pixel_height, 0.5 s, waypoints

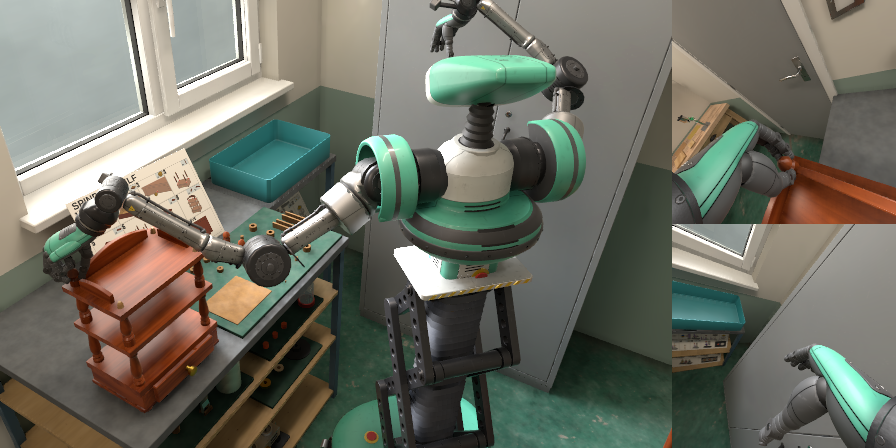R 335 541 1694, 0 100 0, -28 0 96, 96, tips 15 -12 123, 21 106 124, 4 106 125, -13 107 122, -28 104 102. L -517 769 906, -4 100 0, 96 4 26, 12, tips 15 -32 124, 24 -58 126, 6 -59 125, -10 -43 56, -22 -42 51. Base. Camera 1112, 2 57 82, 100 -3 0

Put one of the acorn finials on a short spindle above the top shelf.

R441053570 L072273345500500500507t500504500i500496500m500496500r500500500l501501501 B500500500
